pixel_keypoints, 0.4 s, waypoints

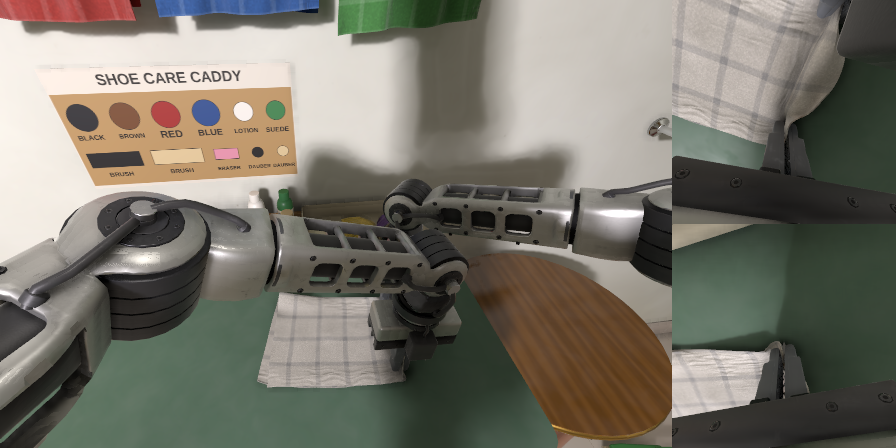R 96 138 598, -5 80 60, 99 -4 14, 4. L 98 211 499, -7 80 60, 99 -3 14, 2. Base. Head -10 37. Camera 1264, 0 -80 -60

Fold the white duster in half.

R552522460543597474553595471 L567618453565692465553694469 B500500500
